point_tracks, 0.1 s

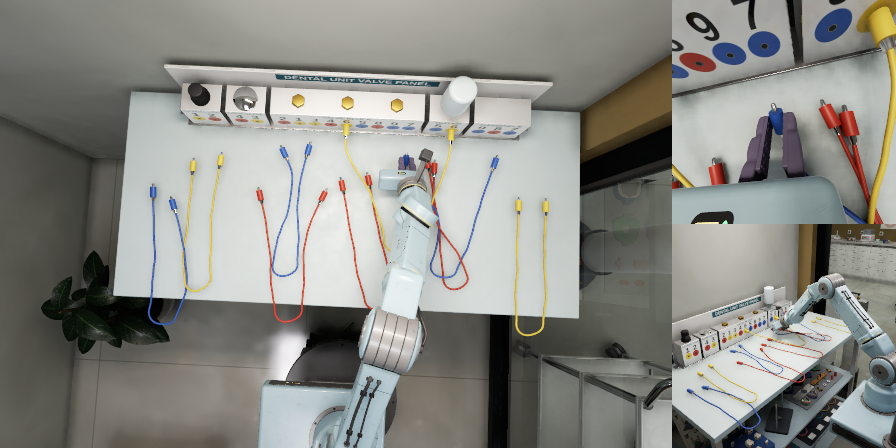R 181 -152 1245, 3 -71 70, 100 5 0, 13. Base. Camera 1264, 0 -9 -100
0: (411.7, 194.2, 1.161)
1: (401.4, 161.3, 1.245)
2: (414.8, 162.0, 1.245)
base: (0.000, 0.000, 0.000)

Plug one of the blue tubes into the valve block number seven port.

0: (410.9, 194.0, 1.173)
1: (403.4, 161.7, 1.258)
2: (411.4, 162.0, 1.258)
